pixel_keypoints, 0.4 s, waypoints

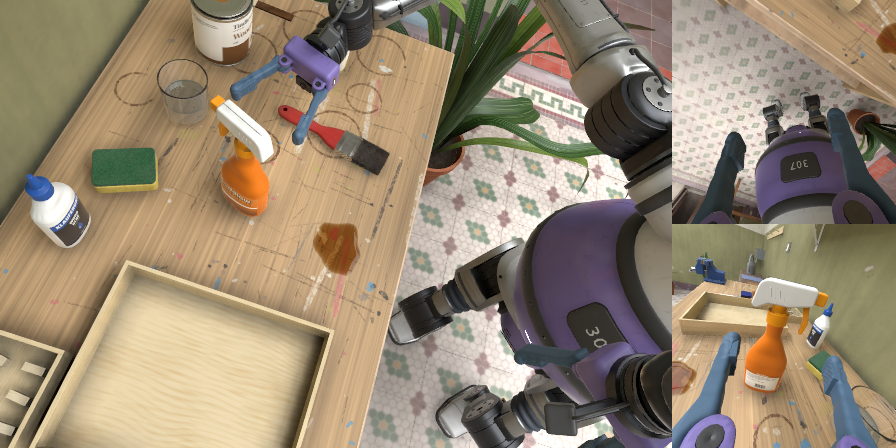R -100 -164 706, -59 76 -25, -80 -59 8, 100. L 247 197 530, -19 38 91, -47 -84 26, 100. Camera 751, 19 -38 -91

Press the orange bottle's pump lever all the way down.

R471265481454384480389314480
